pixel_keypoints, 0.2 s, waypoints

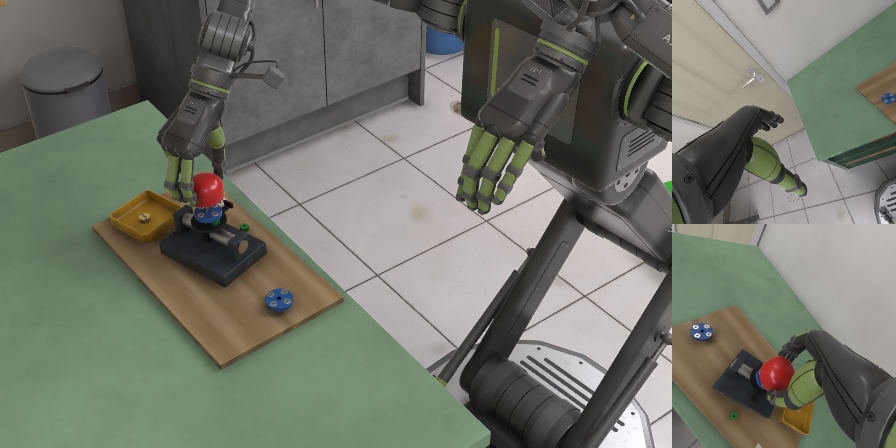R -200 -57 1469, 3 78 63, -56 54 -63, 51, tips 15 11 125, 24 77 125, 6 77 125, -10 42 56, -22 42 51. L 189 -58 1107, 3 77 63, 76 -43 49, 96, tips 15 12 123, 21 -106 124, 4 -106 125, -13 -107 122, -28 -104 102. Base. Camera 1847, -3 -77 -63

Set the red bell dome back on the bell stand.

R357349503379435500355463506t501519498i499491499m500490498r500500501l500500500 L674286500699392500629455500 B500500500
